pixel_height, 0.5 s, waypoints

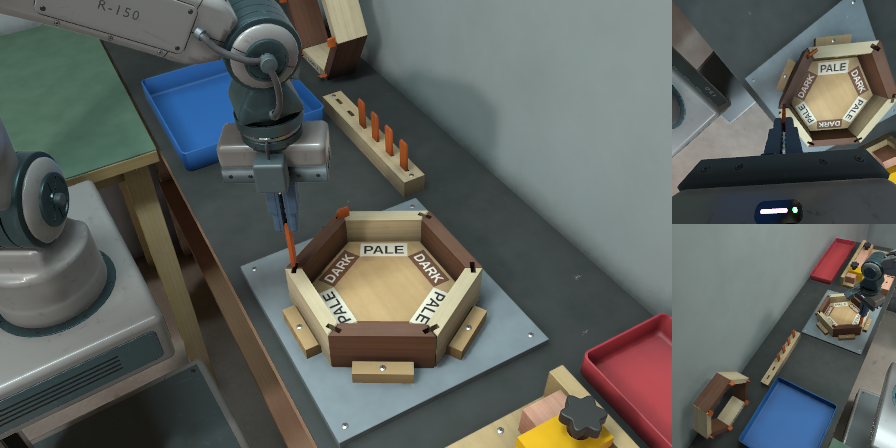R -90 513 568, 1 100 1, 100 -1 -6, 4. Camera 654, -4 68 73, 100 7 0

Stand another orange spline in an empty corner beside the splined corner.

R287229124500500500496
